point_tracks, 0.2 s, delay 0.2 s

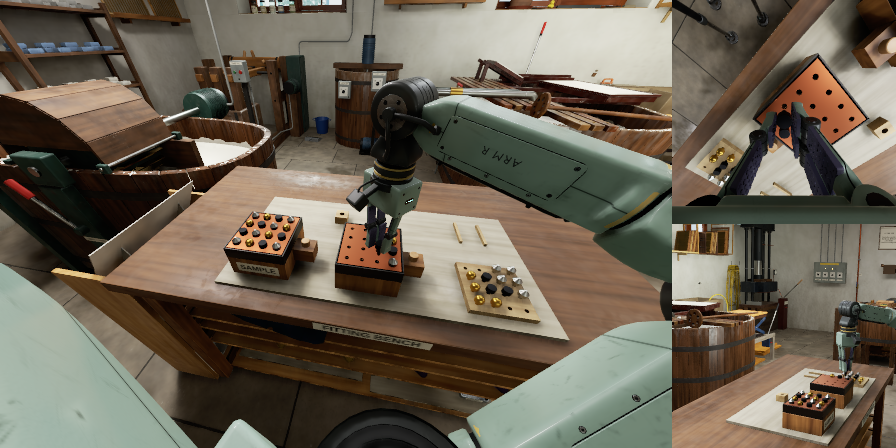R 91 34 456, 0 77 64, -56 -53 63, 18. Base. Camera 486, 0 -77 -64
0: (389.0, 188.8, 0.379)
1: (386.4, 245.3, 0.444)
2: (373.6, 234.7, 0.468)
base: (0.000, 0.000, 0.000)

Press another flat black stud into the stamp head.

0: (386.3, 203.2, 0.398)
1: (381.3, 252.8, 0.469)
2: (374.8, 247.1, 0.481)
